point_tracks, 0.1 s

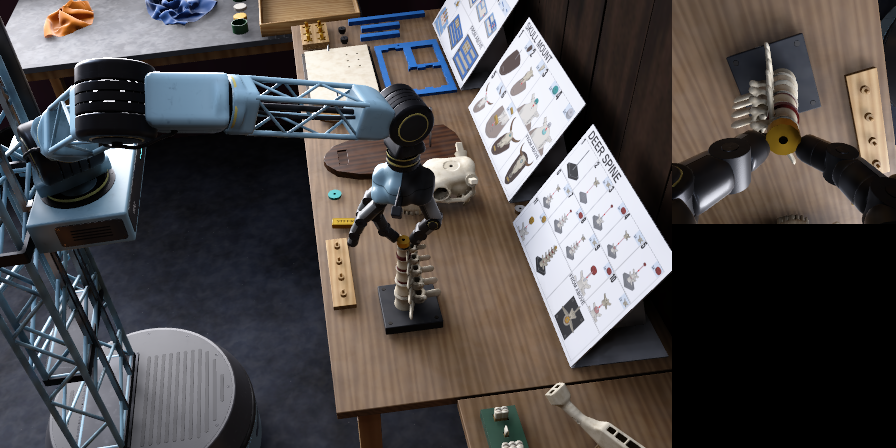R 131 19 1417, 7 73 68, -97 -12 22, 18, tips 0 -23 175, 30 94 176, 0 19 178, -30 95 176. Base. Camera 2041, -8 -74 -67
0: (402.5, 185.5, 1.335)
1: (412.5, 234.1, 1.412)
2: (393.0, 231.7, 1.421)
3: (0.000, -0.023, 0.175)
4: (0.030, 0.094, 0.176)
5: (0.000, 0.019, 0.178)
6: (-0.030, 0.095, 0.176)
base: (0.000, 0.000, 0.000)

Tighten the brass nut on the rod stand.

0: (401.8, 187.4, 1.333)
1: (414.3, 236.5, 1.409)
2: (389.7, 233.4, 1.420)
3: (0.000, -0.030, 0.174)
4: (0.030, 0.109, 0.168)
5: (0.000, 0.027, 0.177)
6: (-0.030, 0.110, 0.168)
base: (0.000, 0.000, -0.001)
